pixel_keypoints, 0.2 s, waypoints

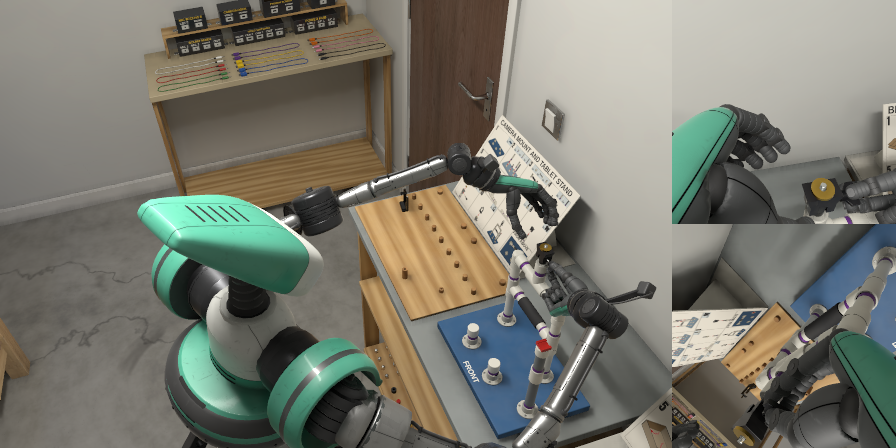R 459 96 1287, -28 -66 70, 28 64 72, 0, tips 15 38 124, 24 53 126, 6 54 125, -10 43 56, -22 42 51. L 429 5 1311, 36 93 6, -92 37 -15, 60, tips 15 -10 125, 21 -85 125, 4 -85 125, -12 -85 122, -27 -87 109. Base. Camera 1298, -7 -75 -66

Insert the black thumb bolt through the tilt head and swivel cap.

R748630501714563501717568500t504519493i497489496m499493496r500500501l500500500 L679424499681513499715491500t500500500i500500500m500500500r500500500 B500500500
